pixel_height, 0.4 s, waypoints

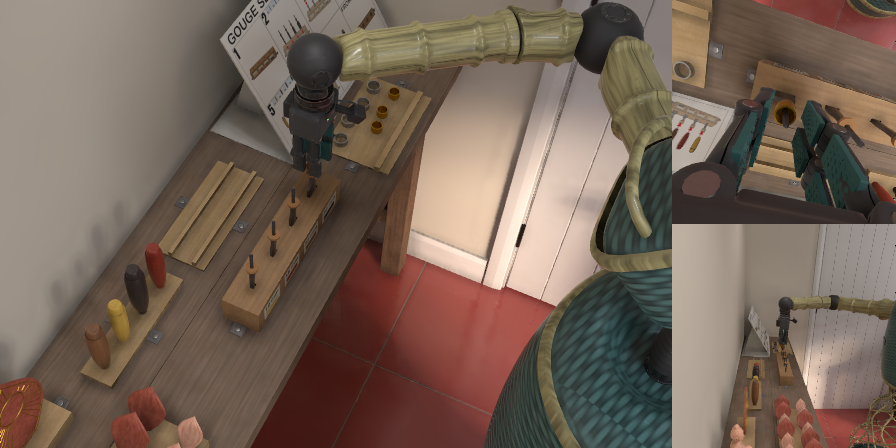R 2 1342 1103, 0 100 0, -43 0 -90, 30. Base. Camera 1497, 3 81 58, 100 -3 0

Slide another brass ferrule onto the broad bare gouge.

R331126175 B500500500
